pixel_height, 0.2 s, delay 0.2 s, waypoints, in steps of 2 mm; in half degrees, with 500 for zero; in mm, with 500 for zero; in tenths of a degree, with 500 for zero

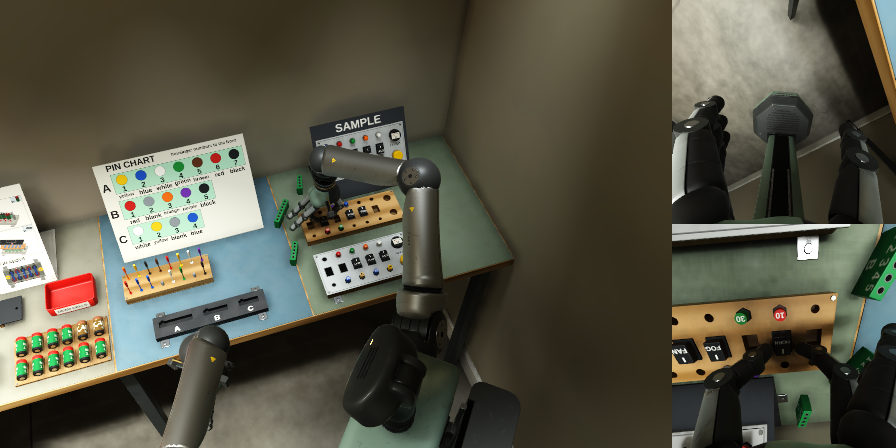R -39 1483 1122, -4 100 -2, -95 -4 -31, 25, tips 0 -22 145, 23 102 129, 0 21 147, -23 99 132. L -291 1438 556, 0 100 0, 38 0 93, 126, tips 0 76 145, 23 -74 147, 0 -74 147, -23 -74 147. Base. Camera 2385, 0 80 59, 100 0 0

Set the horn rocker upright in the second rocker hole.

R323218446501500500501t500500500i500500500m500500500r500504496 L215393473500500500500 B500500500
